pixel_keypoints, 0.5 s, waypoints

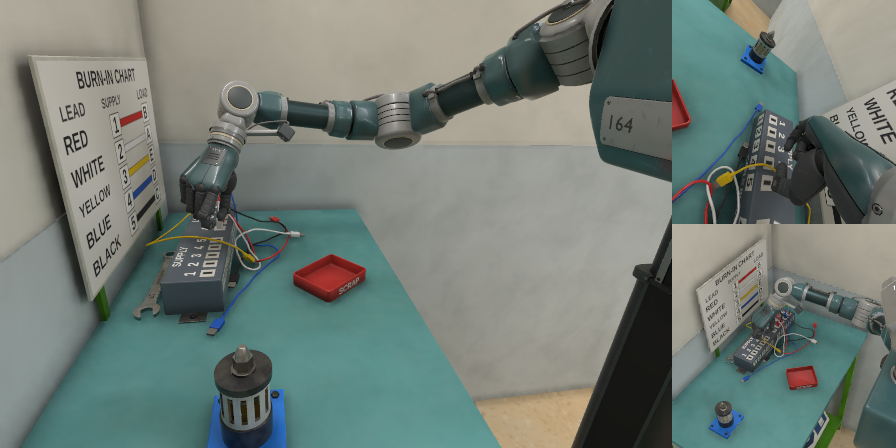R -214 2 675, -16 91 38, -17 36 -92, 9, tips 17 30 107, 18 64 108, 6 43 75, -10 40 66, -21 39 59. Base. Camera 1194, 4 -92 -39

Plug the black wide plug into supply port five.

R384413514379505505375513513t500500499i500500499m500500499r500500500l500500499 B500500500
